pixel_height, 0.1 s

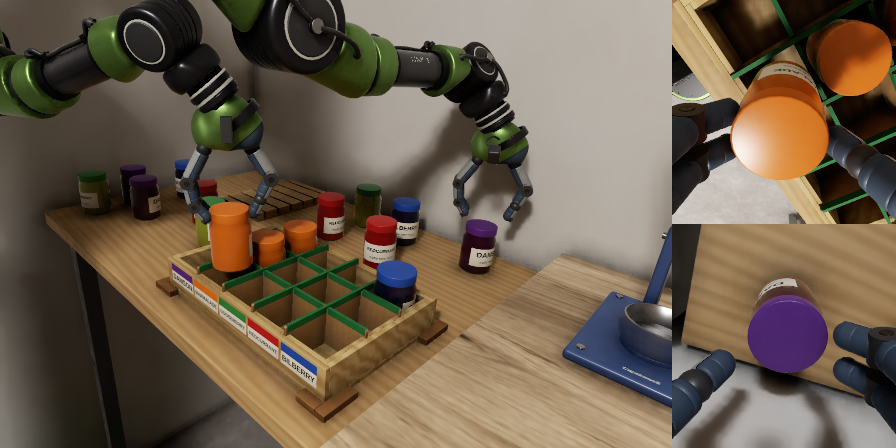R 280 263 747, 0 100 0, -94 0 33, 57, tips 0 -38 145, 12 37 146, -12 37 146. L -135 225 588, 0 100 1, 98 0 19, 47, tips 0 31 144, 12 -33 147, -12 -33 146. Base. Camera 380, 2 38 93, 100 -5 0

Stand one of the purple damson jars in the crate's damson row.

R483217102500500500505t500498500i500503500m500503500 L230215145500500500485t500473490i500525493m500524494 B500500500
